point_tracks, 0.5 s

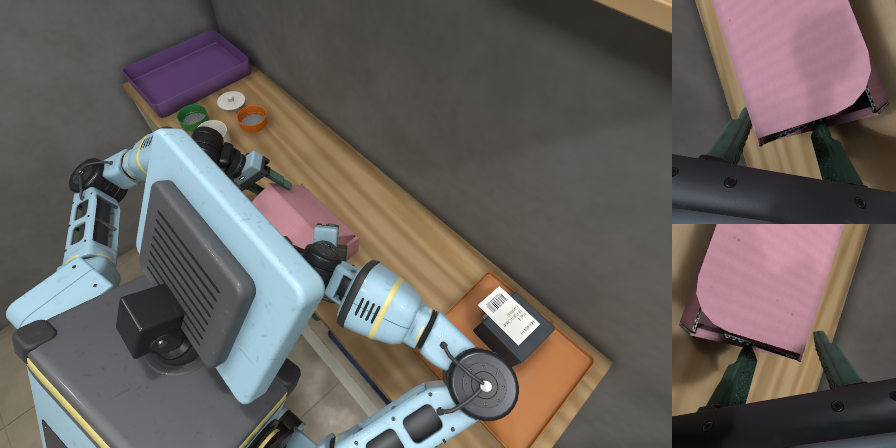R -14 41 844, 9 -18 98, 8 -98 -19, 60. L -150 -87 935, 68 40 62, -74 34 59, 60. Base. Camera 890, -1 -52 -85
0: (322.6, 254.6, 0.727)
1: (327.8, 257.1, 0.852)
2: (330.5, 223.9, 0.837)
10: (237.7, 166.5, 0.861)
11: (267.2, 195.4, 0.958)
12: (287.1, 183.2, 0.911)
base: (0.000, 0.000, 0.000)

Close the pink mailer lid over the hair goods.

0: (328.8, 258.9, 0.756)
1: (332.9, 256.4, 0.882)
2: (335.3, 225.0, 0.860)
10: (235.8, 159.4, 0.855)
11: (265.6, 189.2, 0.953)
12: (285.5, 176.7, 0.907)
